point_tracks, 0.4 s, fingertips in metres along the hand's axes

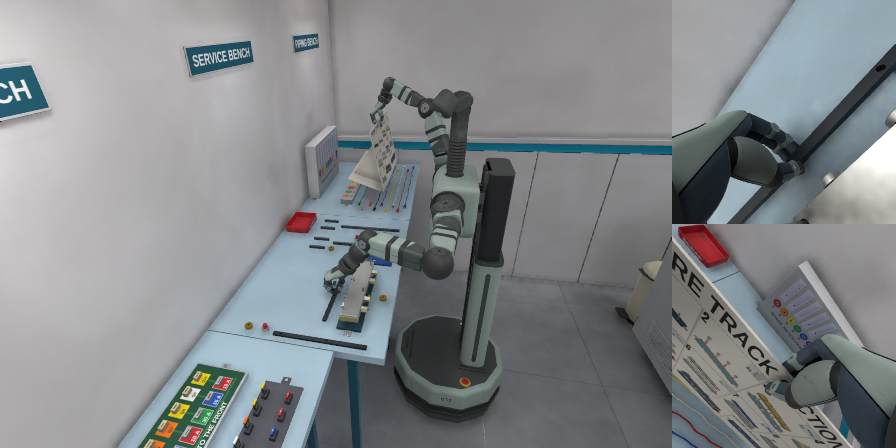R 223 -507 1859, 30 87 40, -92 14 37, 0, tips 13 31 104, 18 41 105, 3 42 105, -11 41 102. L -2 236 1299, 7 88 47, 96 6 -26, 9, tips 12 -27 105, 20 -48 106, 4 -49 105, -8 -34 50. Base. Camera 842, -6 -88 -48
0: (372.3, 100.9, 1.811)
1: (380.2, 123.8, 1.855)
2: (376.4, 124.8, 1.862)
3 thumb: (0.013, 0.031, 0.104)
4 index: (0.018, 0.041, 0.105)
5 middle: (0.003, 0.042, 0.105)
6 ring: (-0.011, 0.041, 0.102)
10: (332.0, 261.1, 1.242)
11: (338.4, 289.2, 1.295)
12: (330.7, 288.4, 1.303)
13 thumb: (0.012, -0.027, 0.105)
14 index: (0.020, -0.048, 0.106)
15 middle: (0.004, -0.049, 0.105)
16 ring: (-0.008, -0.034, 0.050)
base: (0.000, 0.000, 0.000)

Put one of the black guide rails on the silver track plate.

0: (372.6, 100.6, 1.809)
1: (380.5, 123.5, 1.853)
2: (376.7, 124.5, 1.861)
3 thumb: (0.015, 0.055, 0.094)
4 index: (0.015, 0.023, 0.095)
5 middle: (0.004, 0.039, 0.104)
6 ring: (-0.010, 0.037, 0.100)
10: (332.2, 257.9, 1.236)
11: (337.2, 286.1, 1.291)
12: (331.9, 285.5, 1.296)
13 thumb: (0.015, -0.050, 0.096)
14 index: (0.018, -0.037, 0.101)
15 middle: (0.005, -0.041, 0.101)
16 ring: (-0.008, -0.035, 0.047)
